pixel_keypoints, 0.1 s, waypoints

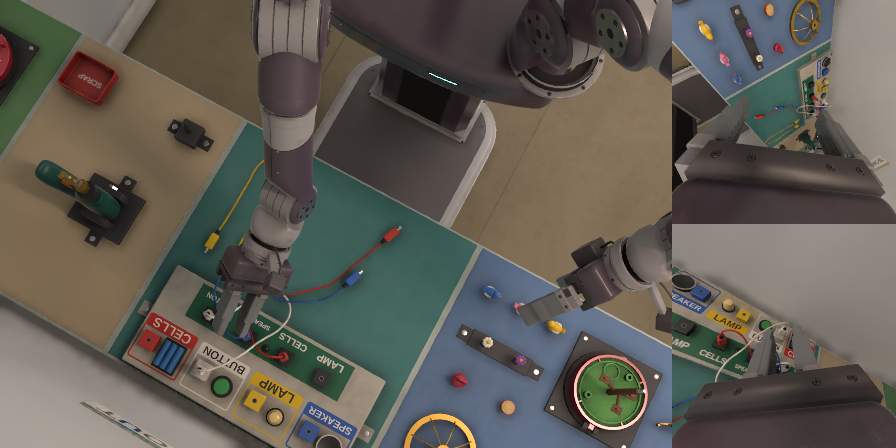R -156 150 1218, -40 84 35, -82 -17 -55, 26. L 296 104 1131, -54 38 75, -68 33 -66, 94. Base. Camera 1385, 1 -21 -98

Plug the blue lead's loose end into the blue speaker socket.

R429539504411643501387642495 L779567500689635500731588500 B499500500
